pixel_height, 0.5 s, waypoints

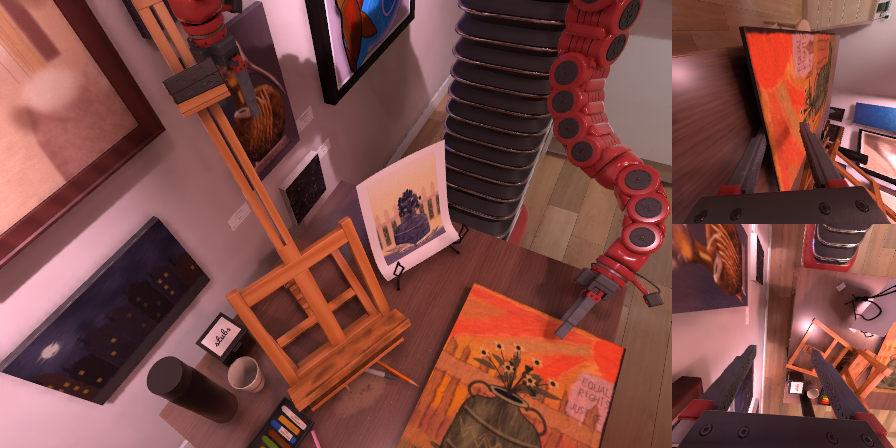R -259 434 641, 0 100 0, 84 0 -53, 80. L 353 817 290, -65 53 -54, -30 -84 -46, 45. Camera 853, -11 80 60, 99 14 0

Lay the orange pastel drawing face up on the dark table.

R236103419500500500500 L561321033525500484499
